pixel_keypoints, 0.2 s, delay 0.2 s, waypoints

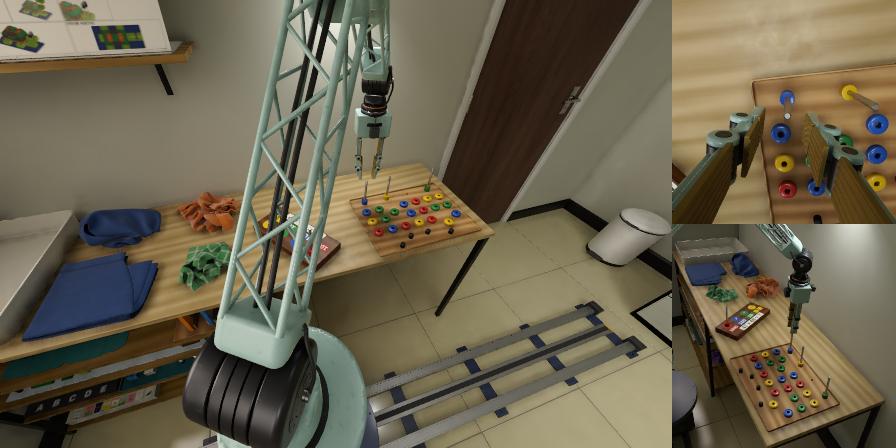R 128 -214 1019, -1 74 67, 100 -4 5, 46. Base. Head -108 44. Camera 727, 0 -72 -69

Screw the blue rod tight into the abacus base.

R533383507523424507538422509 B500500500 E501500
